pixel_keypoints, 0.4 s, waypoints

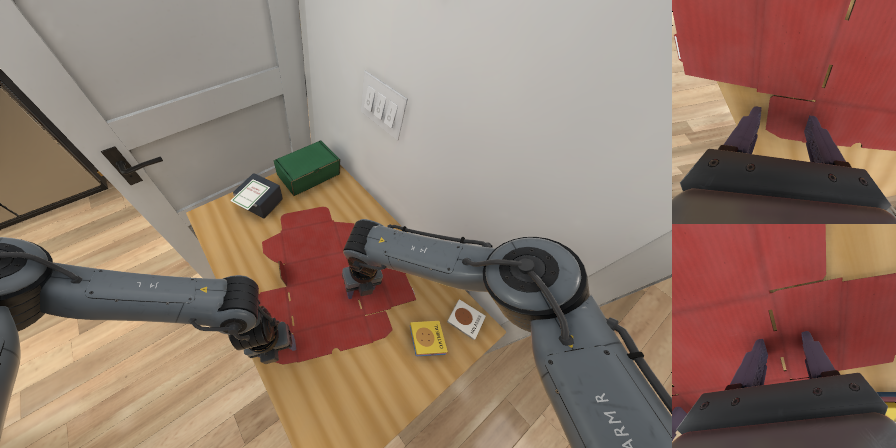R 68 193 789, 0 58 81, 97 -19 14, 50. L -146 315 695, 8 56 82, 97 -24 7, 62. Base. Head 4 55. Camera 771, 0 -58 -82

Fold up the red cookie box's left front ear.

R525573511511603510534595510 L433666516462675514430688514 B500500500 E499500
